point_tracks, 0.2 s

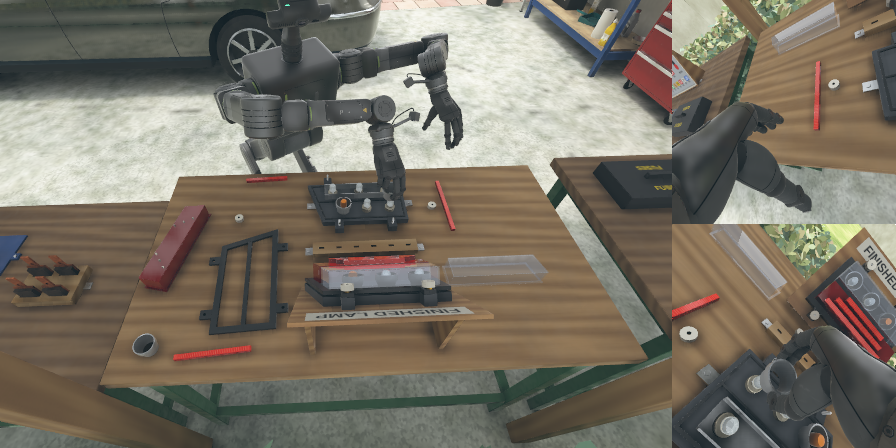R 161 -104 955, 1 63 78, 31 74 -60, 41, tips 15 20 124, 24 75 125, 6 76 125, -10 42 56, -22 41 51. L 331 -287 1067, 0 63 77, -53 -65 54, 96, tips 15 12 123, 21 -106 124, 4 -106 125, -13 -107 122, -28 -104 102. Base. Camera 783, -1 -63 -77
0: (395.5, 155.0, 0.862)
1: (385.8, 180.5, 0.973)
2: (394.2, 194.5, 0.937)
3: (0.015, 0.020, 0.124)
4: (0.024, 0.075, 0.125)
5: (0.006, 0.076, 0.125)
6: (-0.010, 0.042, 0.056)
7: (-0.022, 0.041, 0.051)
10: (445.7, 101.4, 0.974)
11: (424.1, 126.5, 1.098)
12: (448.9, 144.6, 1.036)
13: (0.015, 0.012, 0.123)
14: (0.021, -0.106, 0.124)
15: (0.004, -0.106, 0.125)
16: (-0.013, -0.107, 0.122)
17: (-0.028, -0.104, 0.102)
base: (0.000, 0.000, 0.000)

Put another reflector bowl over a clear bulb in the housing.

0: (397.0, 154.9, 0.866)
1: (388.3, 182.0, 0.973)
2: (394.8, 192.5, 0.945)
3: (0.016, 0.033, 0.122)
4: (0.023, 0.068, 0.124)
5: (0.006, 0.070, 0.124)
7: (-0.021, 0.041, 0.052)
10: (445.6, 101.4, 0.973)
11: (424.0, 126.4, 1.098)
12: (448.8, 144.6, 1.035)
